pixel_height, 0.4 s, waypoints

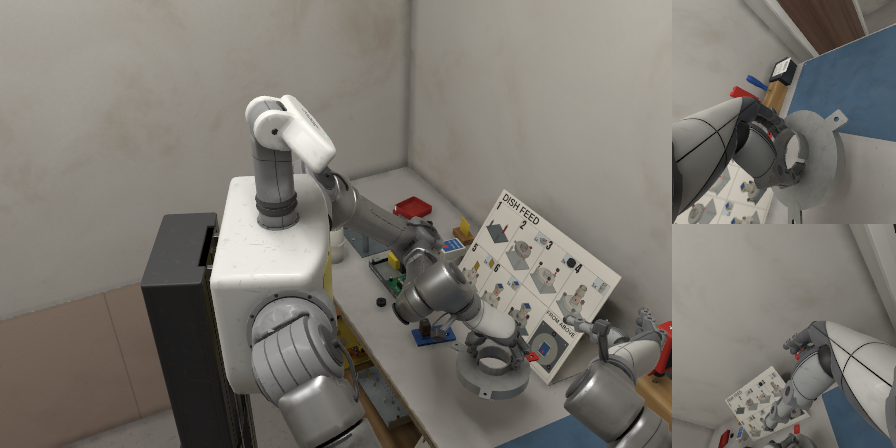R 411 730 801, -10 23 97, 99 12 7, 104, tips 9 -10 133, 25 112 135, 7 113 135, -11 113 131. L 285 987 973, 8 97 24, -96 1 28, 61, tips 12 -13 134, 25 -90 136, 7 -89 135, -11 -47 60. Base. Camera 1165, -2 55 83, 100 4 0

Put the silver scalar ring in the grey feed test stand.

R606315436500500500500 L483318193500500500486t503465492i499515498m499520495r500500500 B501500500
